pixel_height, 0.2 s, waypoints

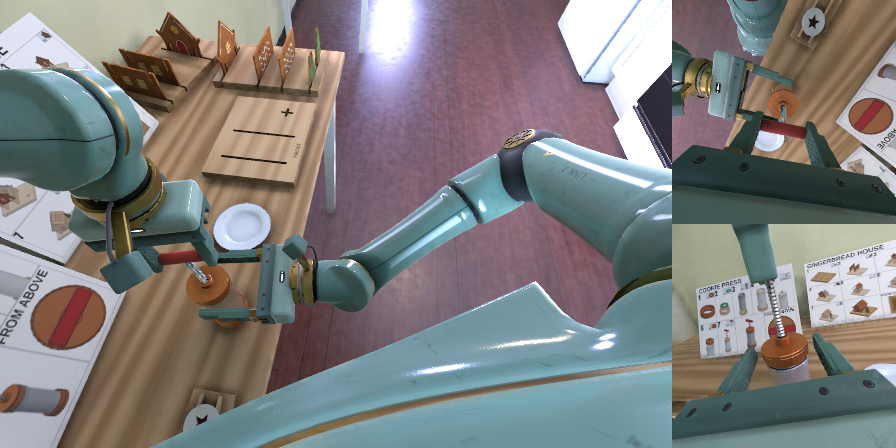R -184 459 179, -100 2 -2, -2 -1 100, 77. L -193 367 178, 0 100 -1, -99 0 -13, 57. Base. Camera 589, 0 85 53, 100 0 0

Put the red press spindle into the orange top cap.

R209284129500500500500 L183258219500500500490
